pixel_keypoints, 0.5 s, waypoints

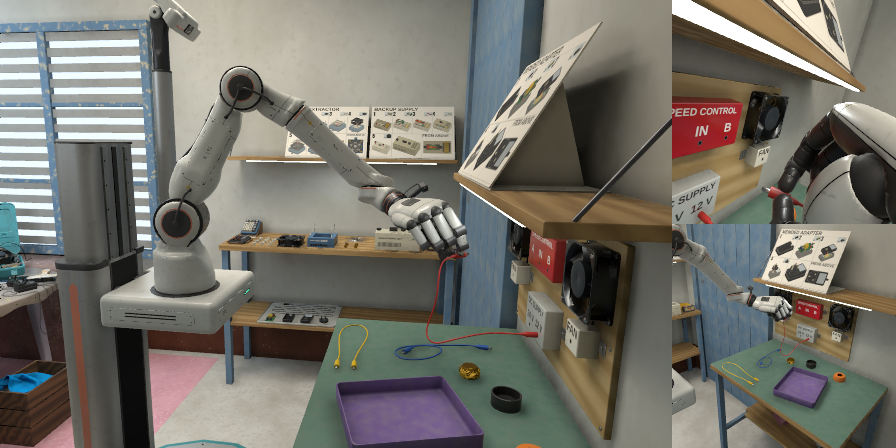R 274 75 1006, 51 84 -20, 17 -32 -93, 0, tips 24 53 155, 26 78 157, 9 64 89, -15 61 80, -32 59 72. Base. Camera 1297, 1 -98 -18

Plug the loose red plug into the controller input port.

R630495503662560475665555475t504522488i505478485m500500500r500500500l501500500 B500500500
